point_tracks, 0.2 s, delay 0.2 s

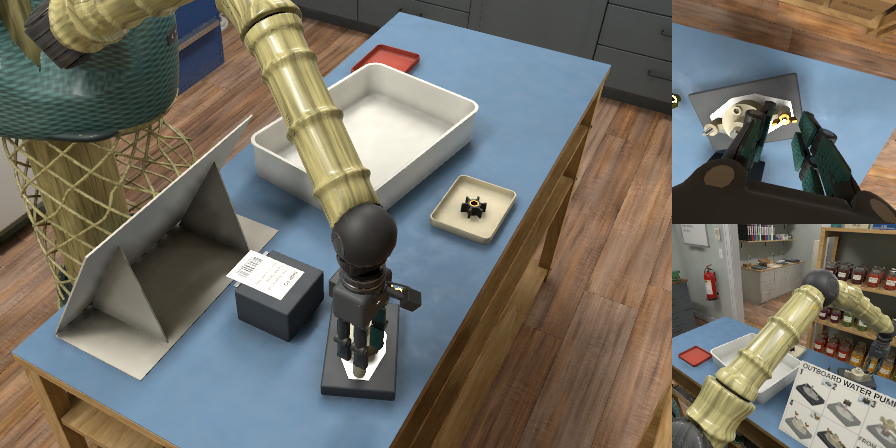R 38 185 1126, 0 74 67, -55 56 -62, 34. Base. Camera 989, 0 -75 -67
0: (361.5, 290.2, 1.045)
1: (368.9, 331.4, 1.142)
2: (350.4, 354.6, 1.109)
base: (0.000, 0.000, 0.000)

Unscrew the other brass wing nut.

0: (362.2, 293.6, 1.050)
1: (377.0, 344.5, 1.133)
2: (342.5, 346.9, 1.129)
